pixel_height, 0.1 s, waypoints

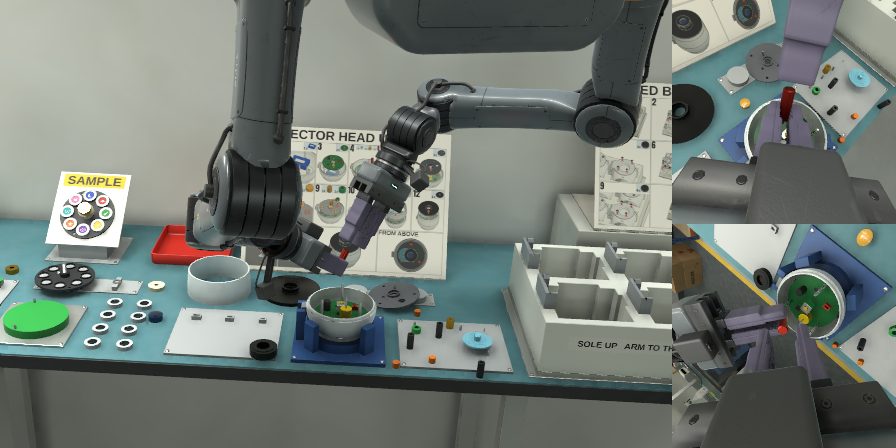R 58 593 1308, -44 83 -35, 65 56 51, 26. L 27 635 1284, 64 56 52, 63 0 -78, 10. Base. Camera 780, 2 40 92, 100 -4 0

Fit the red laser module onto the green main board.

R349245173501500500500 L335264144499501500490 B500500500
